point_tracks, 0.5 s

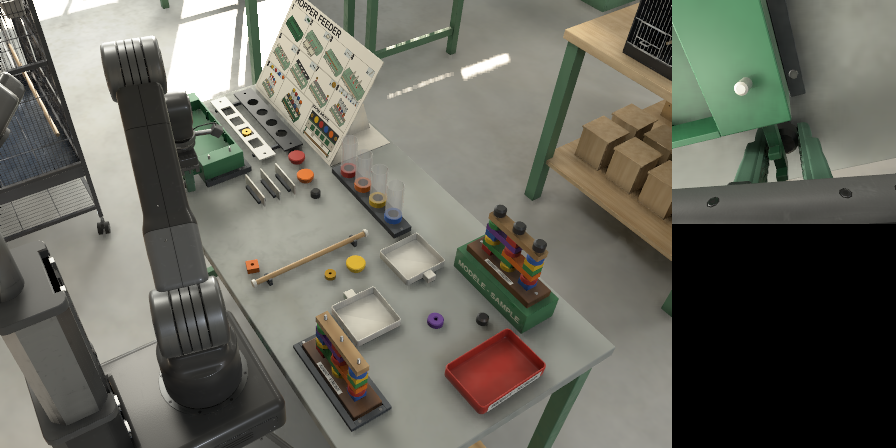R -366 -103 1682, -1 70 71, 39 66 -65, 24. Base. Camera 1143, 1 -70 -71
0: (181.0, 143.8, 1.597)
1: (186.1, 176.3, 1.696)
2: (190.4, 187.2, 1.668)
base: (0.000, 0.000, 0.000)

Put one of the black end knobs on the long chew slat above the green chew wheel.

0: (177.1, 145.0, 1.592)
1: (183.6, 180.4, 1.684)
2: (185.5, 185.4, 1.671)
